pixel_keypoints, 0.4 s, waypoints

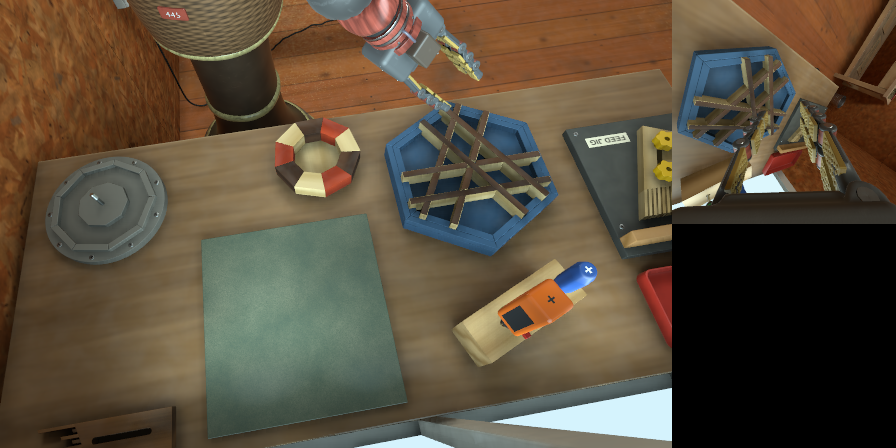R 182 -218 640, 65 16 75, 55 -77 -31, 50. Camera 702, -2 -41 -91

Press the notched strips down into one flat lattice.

R569241510600318504627257498
